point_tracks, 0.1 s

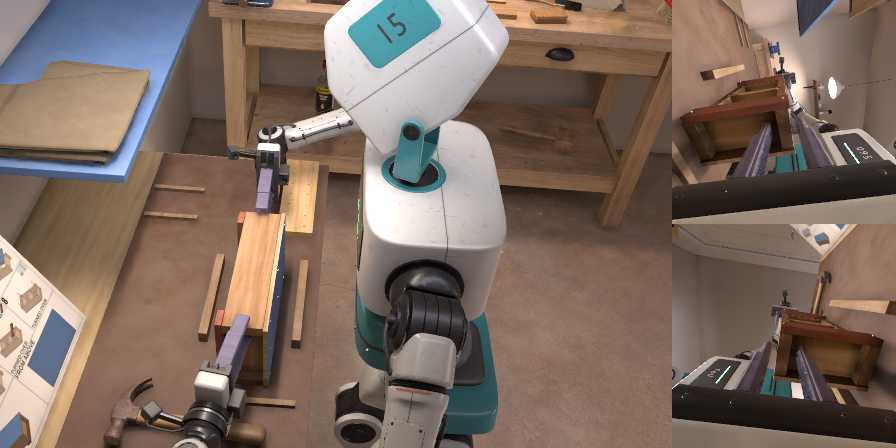R -149 -15 1474, -2 66 -75, -6 75 66, 42. L -161 183 1247, 19 -64 75, 6 -75 -66, 42. Base. Camera 1974, 6 -75 -66
0: (266.4, 178.7, 1.564)
1: (260.9, 203.6, 1.453)
2: (261.1, 226.8, 1.494)
10: (218.5, 387.7, 1.157)
11: (240.2, 318.8, 1.227)
12: (240.9, 342.5, 1.267)
base: (0.000, 0.000, 0.000)

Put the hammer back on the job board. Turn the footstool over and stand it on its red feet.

0: (276.0, 179.5, 1.564)
1: (262.8, 203.6, 1.454)
2: (263.0, 226.8, 1.494)
10: (230.5, 389.5, 1.156)
11: (241.7, 319.1, 1.226)
12: (242.4, 342.8, 1.267)
